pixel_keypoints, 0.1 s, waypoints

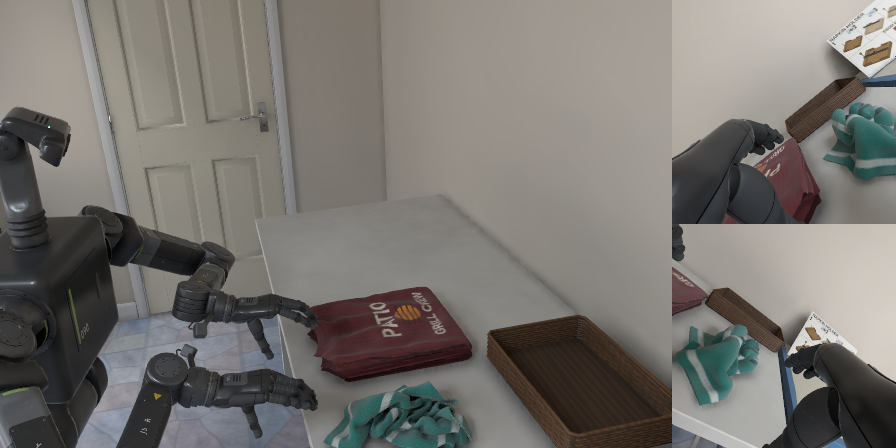R -94 341 1121, 56 74 37, 82 -57 -11, 96, tips 15 -12 123, 21 106 124, 4 107 126, -12 107 121, -28 105 102. L -95 243 1321, 61 71 33, -79 59 19, 96, tips 15 12 123, 21 -106 124, 4 -107 125, -12 -107 122, -28 -105 102. Base. Camera 1667, -7 -92 -38

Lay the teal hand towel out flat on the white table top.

R433690505429785502488748513t500500500i500500500m500500500r500500501l500500500 L451584500451666500500636505t501500500i500500500m500500500r500500500l500500500 B500501500
